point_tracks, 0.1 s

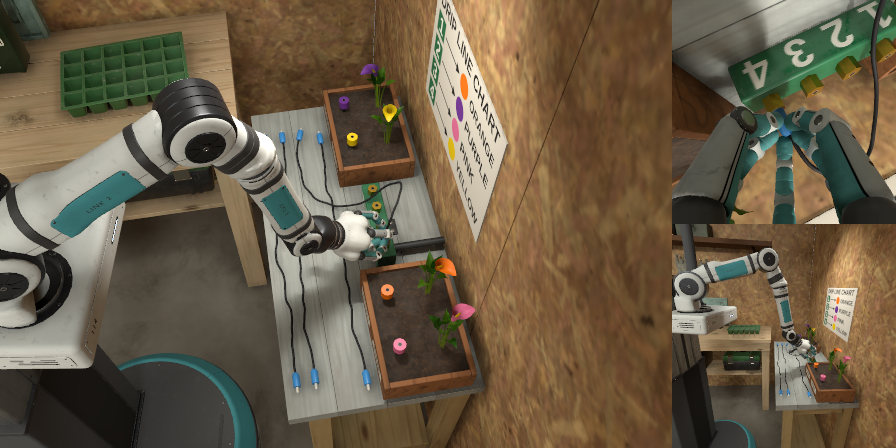R 99 29 1457, 67 4 74, 56 -69 -47, 15, tips 0 -15 147, 13 -4 146, 10 13 148, -9 13 148, -13 -4 146. Base. Camera 1342, -2 -54 -84
0: (343.7, 234.6, 1.369)
1: (374.7, 241.4, 1.466)
2: (384.1, 230.6, 1.449)
3: (0.000, -0.015, 0.147)
4: (0.013, -0.004, 0.146)
5: (0.010, 0.013, 0.148)
6: (-0.009, 0.013, 0.148)
7: (-0.013, -0.004, 0.146)
base: (0.000, 0.000, 0.000)

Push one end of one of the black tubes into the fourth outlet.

0: (343.4, 234.7, 1.368)
1: (372.0, 244.0, 1.469)
2: (385.2, 229.0, 1.447)
3: (0.000, -0.026, 0.147)
4: (0.024, -0.008, 0.147)
5: (0.015, 0.019, 0.145)
6: (-0.016, 0.019, 0.145)
7: (-0.024, -0.008, 0.147)
